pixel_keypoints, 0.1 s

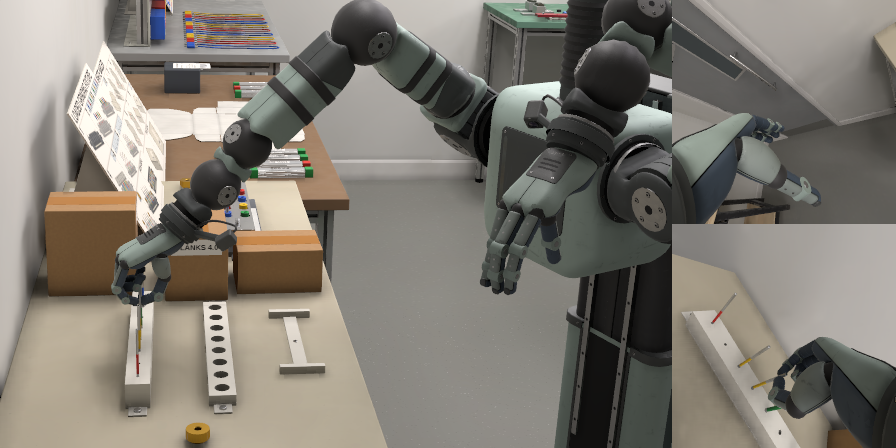R -277 114 1558, -15 95 28, -92 -2 -40, 0, tips 14 30 90, 16 44 92, 6 36 60, -8 34 53. L 181 41 1082, -4 94 33, 72 -21 66, 81, tips 13 10 103, 18 -89 104, 3 -89 105, -11 -90 102. Base. Camera 718, 4 -94 -33

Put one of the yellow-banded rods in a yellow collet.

R310497499309619500292619499t500501500i500499500m500500499r500500499 L697383500 B500500500
